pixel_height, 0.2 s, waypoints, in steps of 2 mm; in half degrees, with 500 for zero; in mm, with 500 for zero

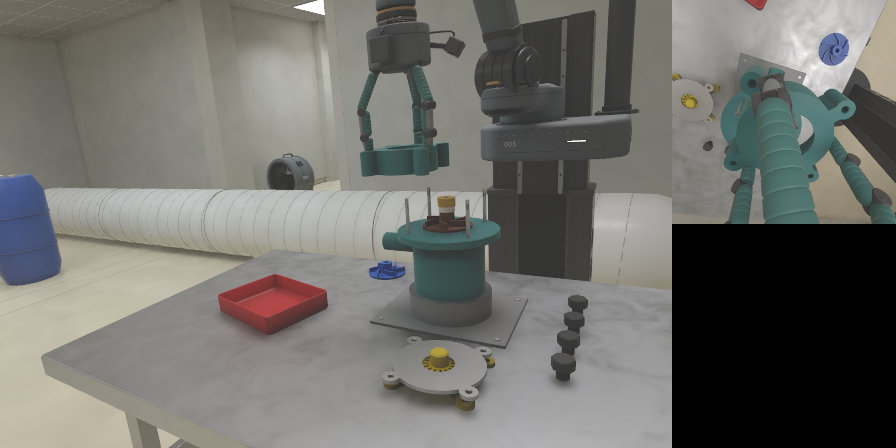R 112 70 757, 1 100 0, -46 0 89, 104. Camera 1104, -2 23 97, 100 9 0

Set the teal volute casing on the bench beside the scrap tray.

R378157513500500500490
